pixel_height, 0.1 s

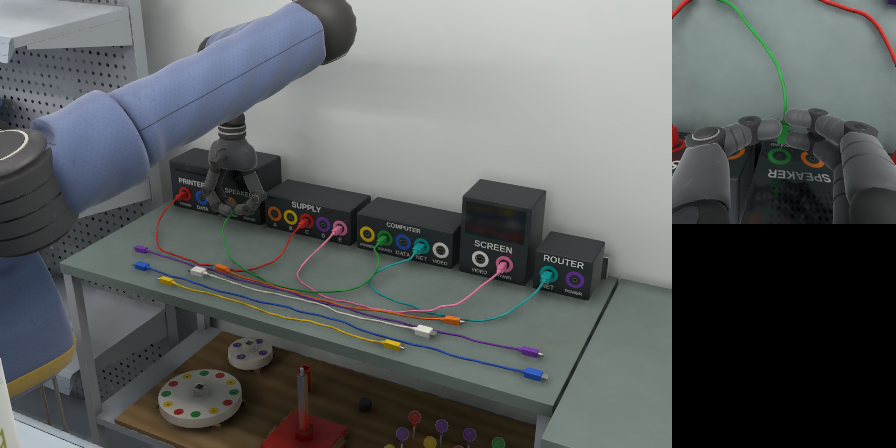R -239 774 1720, -3 100 -4, -90 -1 43, 3, tips 0 -14 158, 15 10 160, -15 13 161. Base. Camera 824, -1 42 91, 100 2 0

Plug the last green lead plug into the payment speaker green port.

R236211050500500499497t500523484i500482488m500479488 B500500500
